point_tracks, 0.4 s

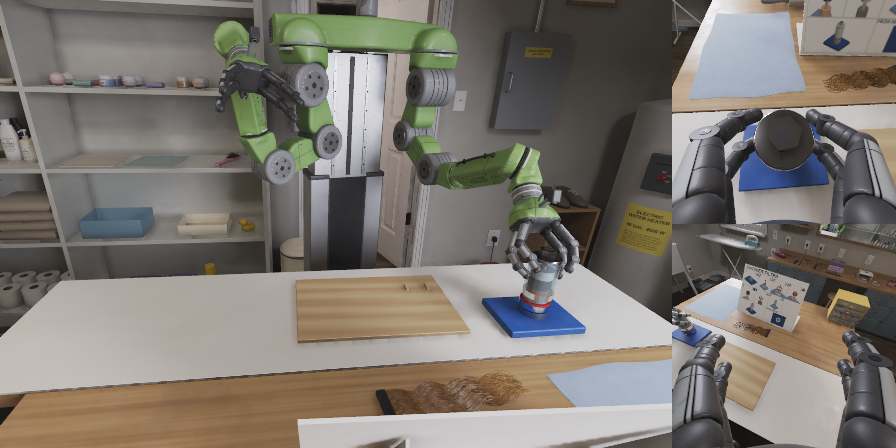R -143 -229 704, 36 73 -58, -86 2 -51, 126, tips 18 -74 147, 18 74 147, -18 74 147, -18 -74 147. L 416 89 729, 1 90 -43, -100 -2 -6, 47, tips 18 31 147, 18 -32 146, -18 -33 147, -18 32 147. Base. Camera 468, 3 -93 -38
0: (246.3, 71.6, 0.774)
1: (295.0, 108.2, 0.741)
2: (221.0, 96.8, 0.667)
3: (0.018, -0.074, 0.147)
4: (0.018, 0.074, 0.147)
5: (-0.018, 0.074, 0.147)
6: (-0.018, -0.074, 0.147)
10: (531.1, 213.9, 0.781)
11: (529.2, 267.9, 0.727)
12: (562.1, 268.2, 0.731)
13: (0.018, 0.031, 0.147)
14: (0.018, -0.032, 0.146)
15: (-0.018, -0.033, 0.147)
16: (-0.018, 0.032, 0.147)
base: (0.000, 0.000, 0.000)

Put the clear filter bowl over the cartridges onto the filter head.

0: (246.3, 71.5, 0.774)
1: (295.1, 108.2, 0.742)
2: (221.1, 96.7, 0.667)
10: (530.6, 215.2, 0.782)
11: (522.7, 269.1, 0.728)
12: (567.4, 269.5, 0.733)
13: (0.018, 0.044, 0.147)
14: (0.018, -0.044, 0.146)
15: (-0.018, -0.038, 0.146)
16: (-0.018, 0.038, 0.146)
